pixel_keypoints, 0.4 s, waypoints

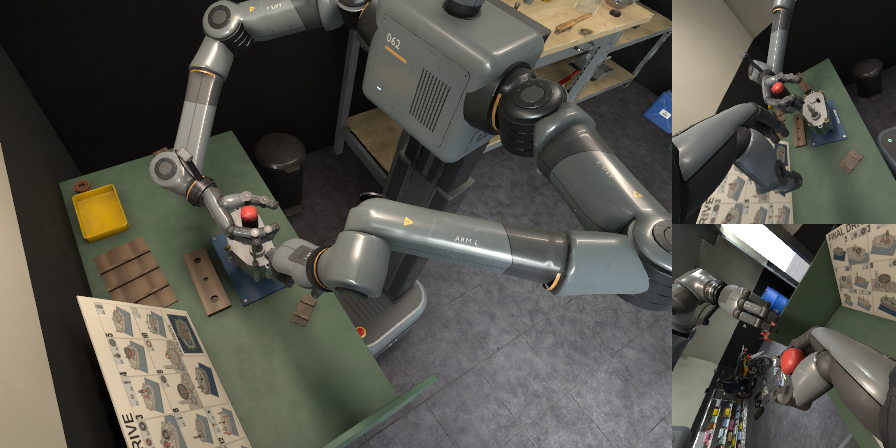R -129 -14 799, 99 -3 15, 7 96 -26, 29, tips 17 24 124, 26 69 125, 6 69 125, -15 69 121. L -64 96 711, -11 56 82, 78 56 -28, 58, tips 16 -9 124, 27 -84 125, 6 -84 125, -13 -40 67. Base. Camera 1807, 10 -57 -82

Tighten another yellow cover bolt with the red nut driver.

R373494497434468502436503503t500500500i500499500m500499500r500500500 L466526500481600499446558501t500500500i501500500m500500500r500500500 B500500500
